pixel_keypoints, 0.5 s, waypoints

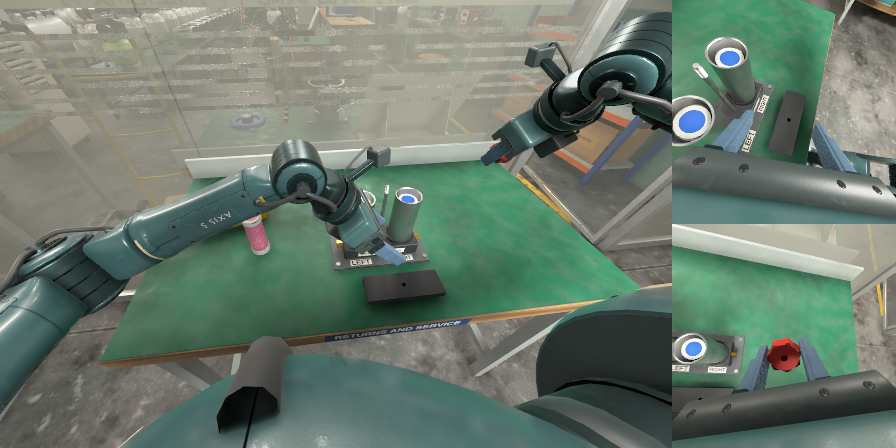R 307 -134 449, 4 14 99, 89 -46 3, 41. L 89 25 425, 65 42 63, 23 68 -69, 82. Base. Head -14 45. Camera 470, 0 -71 -70

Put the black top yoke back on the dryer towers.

R716335500650401500673383500 L511537645557609614542544600 B500500500
